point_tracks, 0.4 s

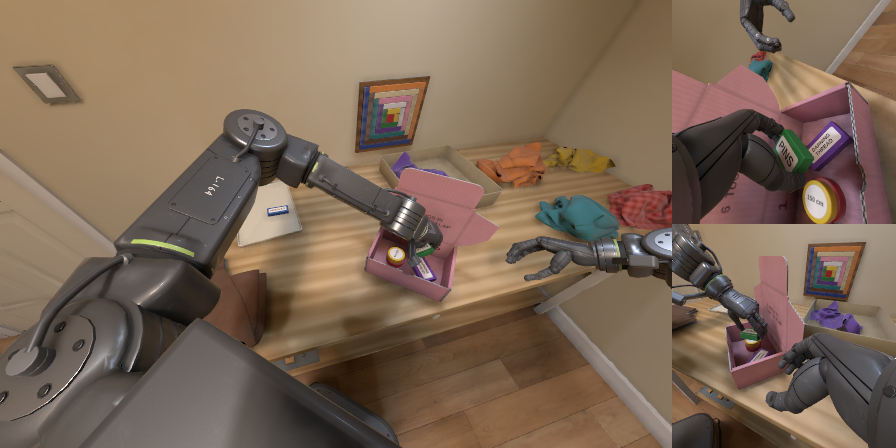R 409 97 497, -60 67 43, -33 -70 63, 34, tips 13 16 104, 18 63 105, 3 63 105, -11 63 102, -23 65 92. L 223 63 595, -1 48 88, -97 21 -13, 53, tips 13 -10 105, 19 -79 107, 6 -72 105, -8 -35 47, -18 -35 43. Base. Head 27 48. Camera 1388, 0 -67 -74
0: (577.5, 231.4, 0.445)
1: (530.3, 277.2, 0.480)
2: (509.6, 257.2, 0.514)
3: (0.013, 0.016, 0.104)
4: (0.018, 0.063, 0.105)
5: (0.003, 0.063, 0.105)
6: (-0.011, 0.063, 0.102)
7: (-0.023, 0.065, 0.092)
10: (437.6, 225.4, 0.490)
11: (406.1, 249.7, 0.590)
12: (431.4, 243.6, 0.600)
13: (0.013, -0.010, 0.105)
14: (0.019, -0.079, 0.107)
15: (0.006, -0.072, 0.105)
16: (-0.008, -0.035, 0.047)
17: (-0.018, -0.035, 0.043)
base: (0.000, 0.000, 0.000)
head: (0.469, 0.837)

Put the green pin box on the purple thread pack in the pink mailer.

0: (577.5, 231.5, 0.445)
1: (530.3, 277.3, 0.480)
2: (509.7, 257.2, 0.514)
5: (0.003, 0.062, 0.105)
6: (-0.011, 0.062, 0.102)
7: (-0.024, 0.065, 0.092)
10: (446.6, 250.9, 0.521)
11: (414.3, 264.5, 0.627)
12: (432.8, 260.1, 0.636)
13: (0.012, -0.021, 0.104)
14: (0.019, -0.078, 0.107)
15: (0.006, -0.062, 0.103)
16: (-0.008, -0.036, 0.047)
17: (-0.018, -0.034, 0.044)
